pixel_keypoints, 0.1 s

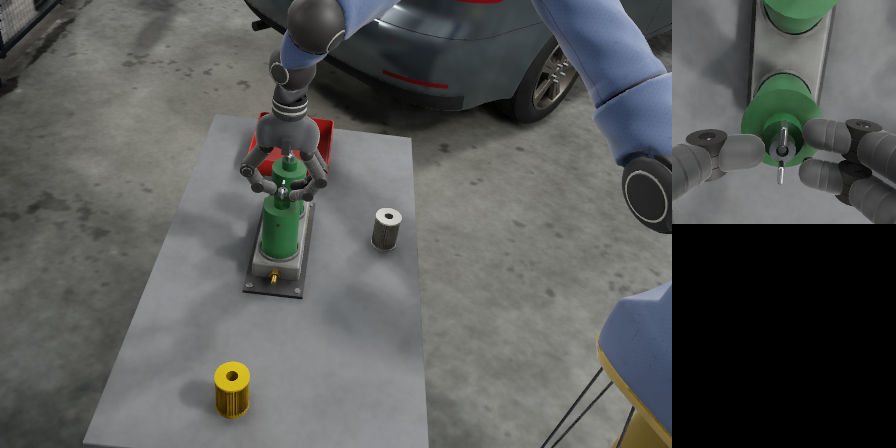R -100 -58 1181, -11 75 65, 99 9 6, 24, tips 0 -24 158, 15 22 160, -15 22 160. Base. Camera 928, 10 -75 -65

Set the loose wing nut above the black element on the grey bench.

R451374500437451500457454500t500503500i500496500m500496500 B500500500
